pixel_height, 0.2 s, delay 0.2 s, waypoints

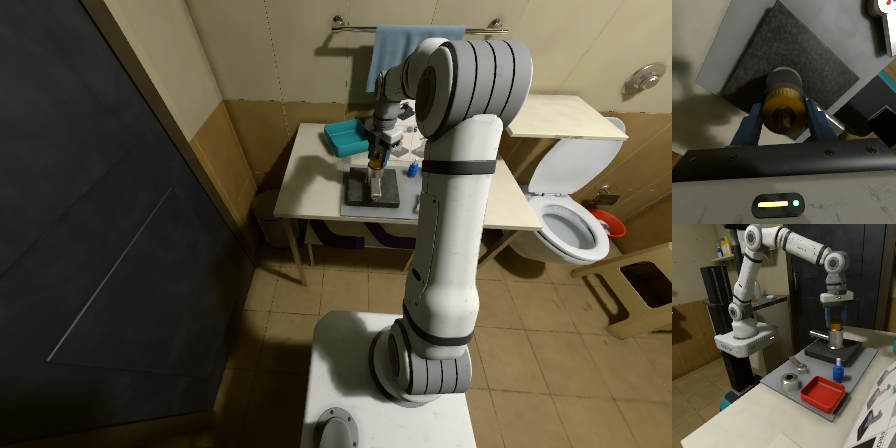R 140 477 626, 0 100 0, 62 0 -78, 49. Base. Camera 622, 0 80 60, 100 0 0

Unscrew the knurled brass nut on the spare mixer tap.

R376158144501419500490 B500500500
